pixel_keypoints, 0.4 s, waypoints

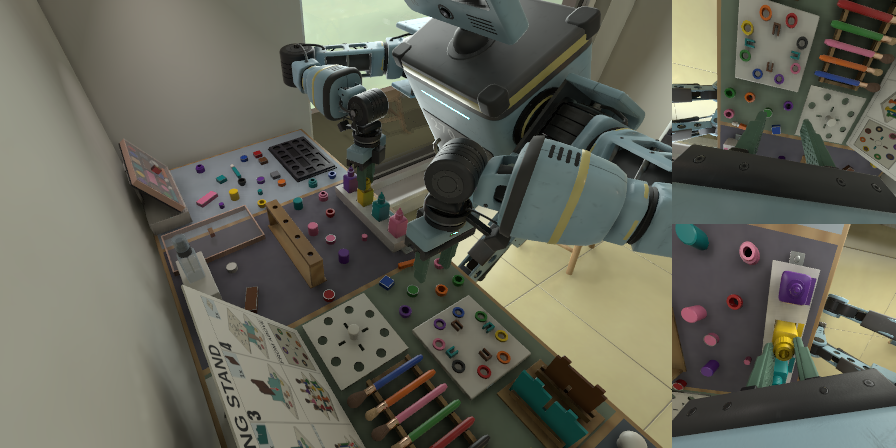R 79 -112 947, 3 73 68, 58 -57 58, 27. L 172 78 632, 3 73 68, -85 38 -36, 48. Base. Camera 666, -3 -73 -68

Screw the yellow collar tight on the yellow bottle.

R530377501523444498534428504 L607489500
